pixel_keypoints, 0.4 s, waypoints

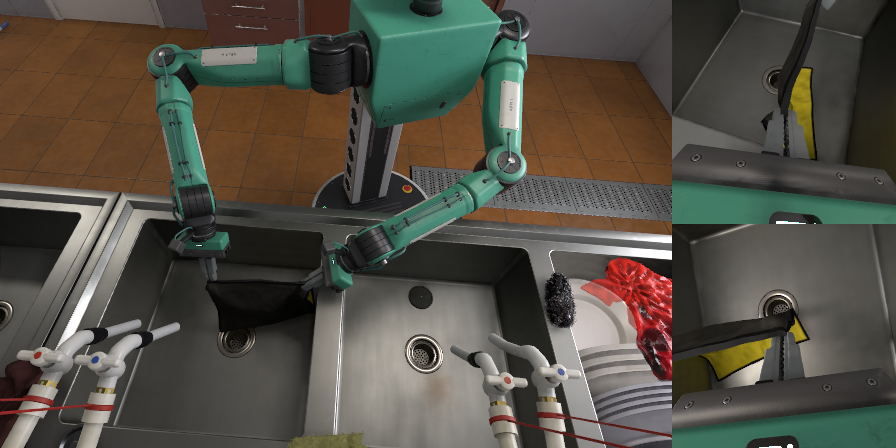R -319 134 937, 1 89 46, -100 -4 8, 2. L -73 151 924, -76 50 41, -13 -74 66, 3. Camera 1089, 4 -56 -83

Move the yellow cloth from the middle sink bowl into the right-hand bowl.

R368515507379575507373575506 L507555502470583500471591506
